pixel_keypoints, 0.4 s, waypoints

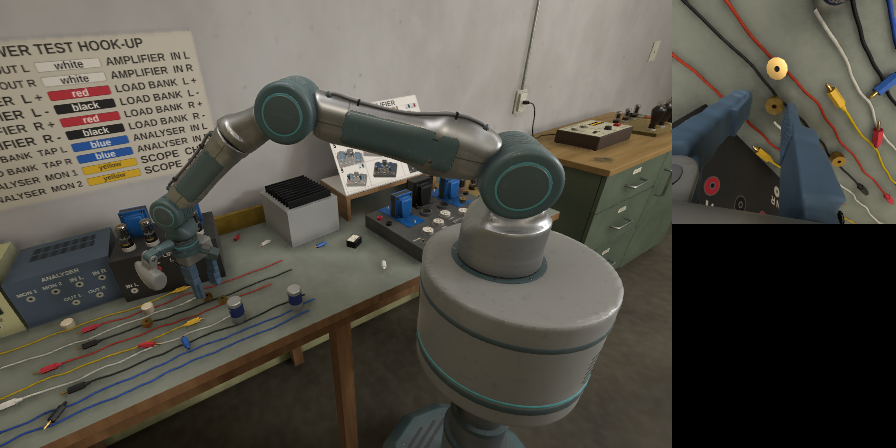R -358 181 894, 6 87 49, -47 46 -75, 40. Base. Camera 589, -7 -87 -49

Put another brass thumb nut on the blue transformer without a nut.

R355557513
